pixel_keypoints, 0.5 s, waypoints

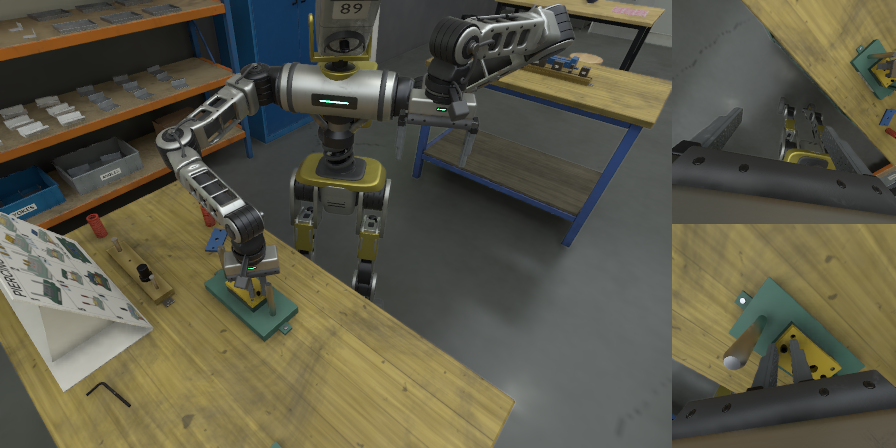R -182 156 872, -1 75 67, -97 14 -17, 18. L 184 -132 728, -1 74 67, -98 -13 13, 110. Base. Camera 776, 1 -74 -67

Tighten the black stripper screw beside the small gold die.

R414545500426597498417599502 B500500500
